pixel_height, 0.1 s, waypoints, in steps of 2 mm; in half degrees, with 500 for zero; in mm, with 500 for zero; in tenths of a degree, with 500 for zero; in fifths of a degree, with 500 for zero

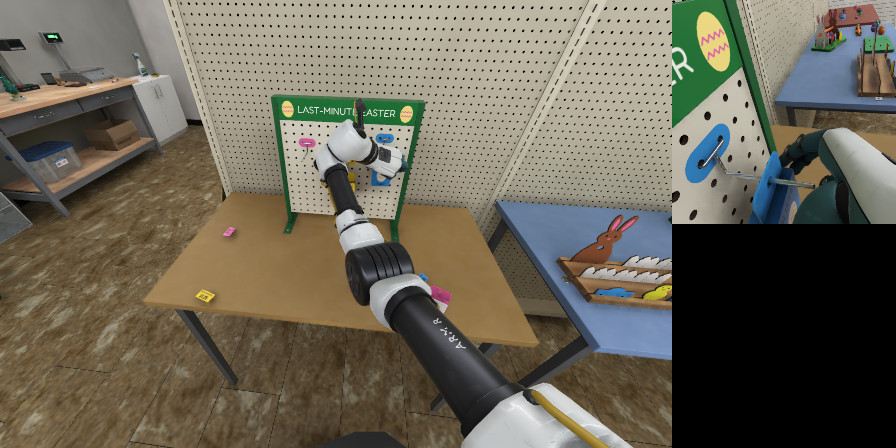R 149 336 684, 7 71 70, 99 1 -11, 73, tips 15 3 124, 24 90 126, 7 91 125, -10 41 62, -22 39 58. Base. Head -16 37. Camera 1434, 1 64 77, 100 -1 0

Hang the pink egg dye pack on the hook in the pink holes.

R383166549500499499499t500500500i500500500m500500501r500501503l500500502 B500499500 E499500
